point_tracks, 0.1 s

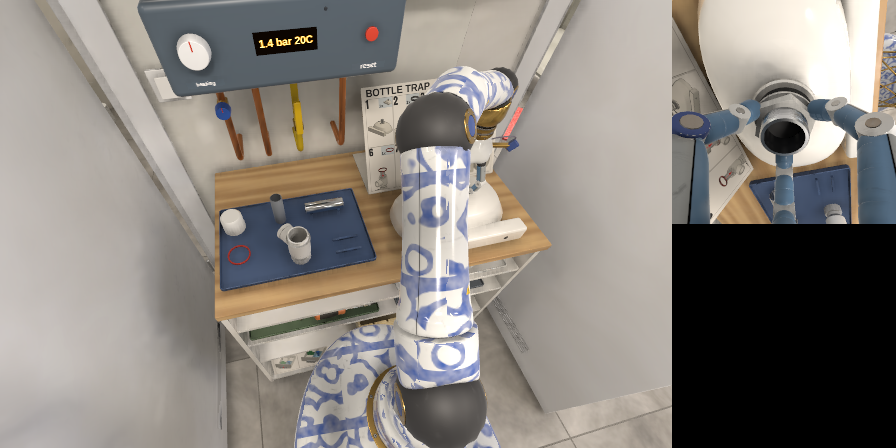R 317 -111 809, 1 62 79, -51 68 -52, 47, tips 0 -31 146, 28 16 146, -27 16 146. Base. Camera 713, 0 -60 -80
0: (472.9, 142.2, 0.714)
1: (461.4, 172.5, 0.826)
2: (453.4, 188.3, 0.791)
3: (0.000, -0.031, 0.146)
4: (0.028, 0.016, 0.146)
5: (-0.027, 0.016, 0.146)
base: (0.000, 0.000, 0.000)

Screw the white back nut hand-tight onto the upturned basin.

0: (472.8, 142.2, 0.714)
1: (461.0, 172.5, 0.826)
2: (453.5, 188.3, 0.790)
3: (0.000, -0.032, 0.146)
4: (0.029, 0.016, 0.146)
5: (-0.027, 0.017, 0.146)
